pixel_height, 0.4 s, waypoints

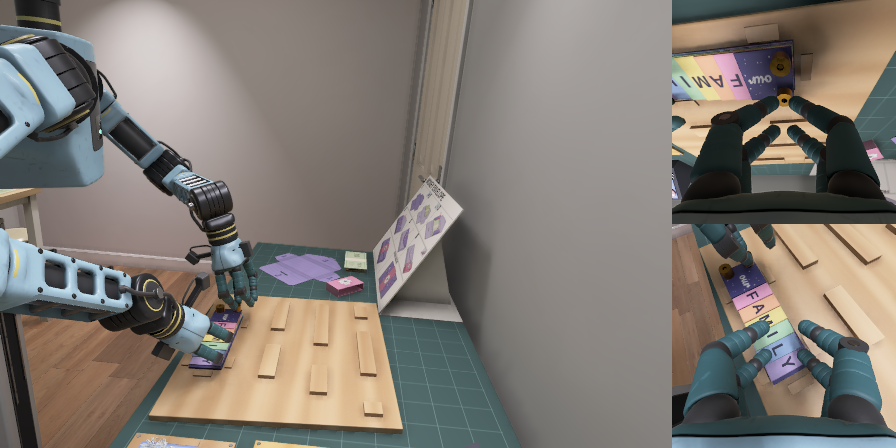R -193 436 654, 30 69 66, 89 5 -46, 29, tips 19 -22 131, 19 23 131, -19 23 131, -19 -22 131. L -166 418 792, 31 95 -3, 10 0 99, 9, tips 19 12 131, 19 -13 131, -19 -12 131, -19 11 131. Base. Camera 481, 2 29 96, 100 -7 0

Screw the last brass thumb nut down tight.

R212344040500500500501i500500500m500503501r500499501 L237302060499627501497t500499500i500502500m500501500r500499500 B500500500
